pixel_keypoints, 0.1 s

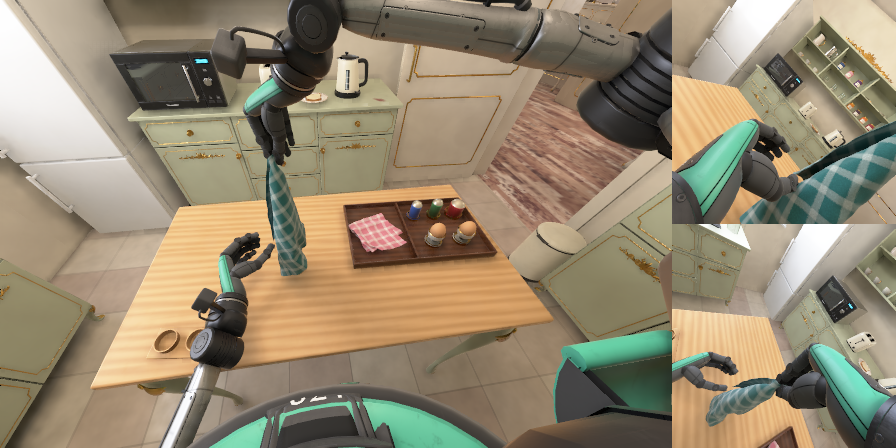R -107 -119 399, 0 68 73, -79 -44 42, 0, tips 13 43 125, 24 48 125, 4 50 125, -12 47 122, -28 49 109. L -174 45 522, 55 -56 62, 83 41 -38, 34, tips 15 -22 124, 21 -71 126, 4 -72 125, -13 -72 122, -28 -74 109. Base. Head -8 46. Camera 566, 0 -68 -74

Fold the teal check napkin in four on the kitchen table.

R422284500t504522491i496489496m500494497l500500500 L387573514438527514422513513t500500500i500500500m500500500r500500500l500500500 B500500500
